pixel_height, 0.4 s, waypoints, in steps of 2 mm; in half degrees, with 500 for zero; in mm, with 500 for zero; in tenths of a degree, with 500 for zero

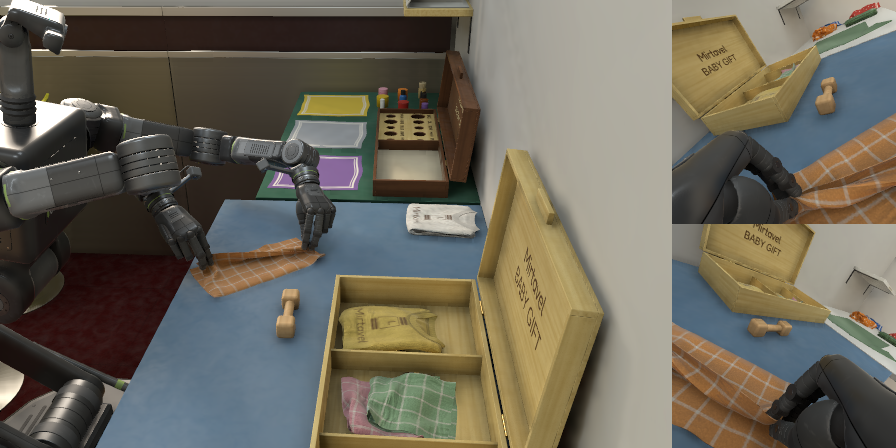R -291 731 1207, 34 93 -13, 50 -30 -81, 0, tips 15 40 125, 25 48 125, 6 46 125, -10 43 56, -22 42 51. L -73 734 1288, -8 92 -37, -45 30 84, 0, tips 13 -39 125, 24 -49 125, 7 -51 126, -10 -43 56, -22 -42 51. Base. Camera 1561, -1 47 88, 100 1 0

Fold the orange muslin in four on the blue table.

R202261414498500499501t505534483i493484492m498486490r500500500l501499501 L304242413498500499500t504482494i497508497m499508496r500500500l500500500 B500500500
